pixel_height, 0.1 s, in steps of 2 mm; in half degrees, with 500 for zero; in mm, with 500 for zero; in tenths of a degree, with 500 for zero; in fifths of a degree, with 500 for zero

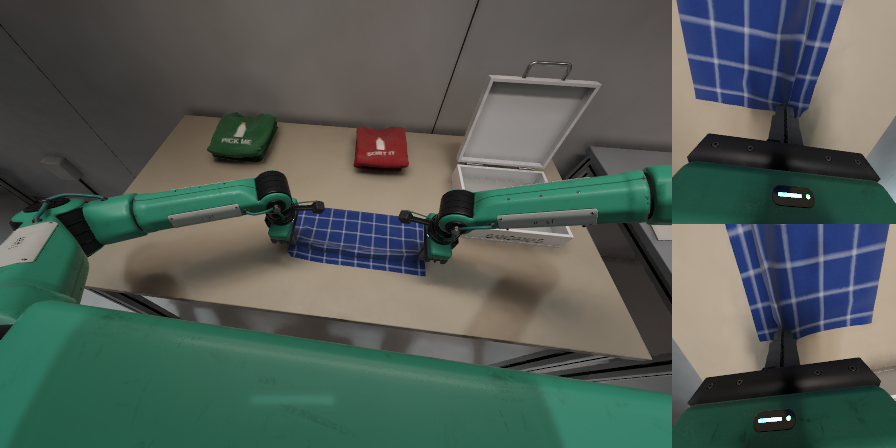R 236 631 337, -5 100 7, 13 -6 99, 2. L -123 631 386, 5 100 5, -14 5 -99, 2. Base. Head 8 55. Camera 1471, 0 82 57, 100 0 0

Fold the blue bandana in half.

R422254420499500500498 L292239419499500500498 B500500500
